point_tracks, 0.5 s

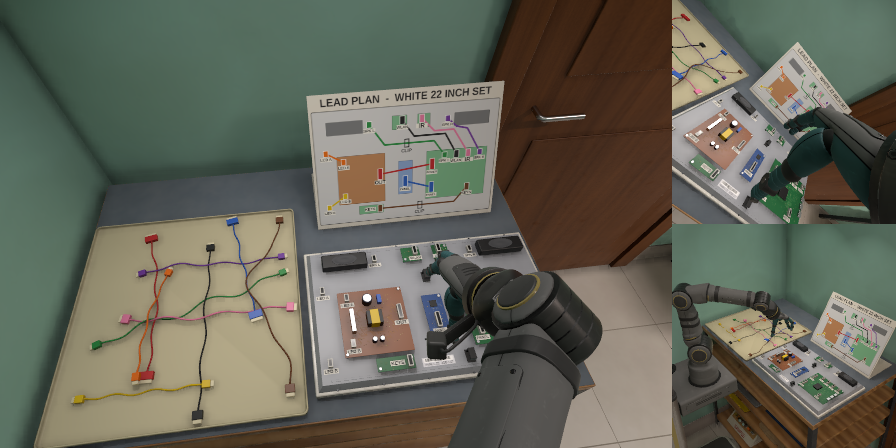R 147 106 539, 0 59 81, -12 -80 58, 81, tips 13 -10 103, 18 89 104, 3 90 105. Base. Camera 1601, 0 -59 -81
0: (465.9, 254.5, 0.442)
1: (453.3, 336.1, 0.510)
2: (432.6, 268.4, 0.568)
3: (0.013, -0.010, 0.103)
4: (0.018, 0.089, 0.104)
5: (0.003, 0.090, 0.105)
base: (0.000, 0.000, 0.000)

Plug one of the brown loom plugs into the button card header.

0: (466.0, 254.3, 0.442)
1: (451.4, 329.3, 0.515)
2: (434.4, 273.8, 0.563)
4: (0.013, 0.089, 0.104)
5: (0.005, 0.039, 0.075)
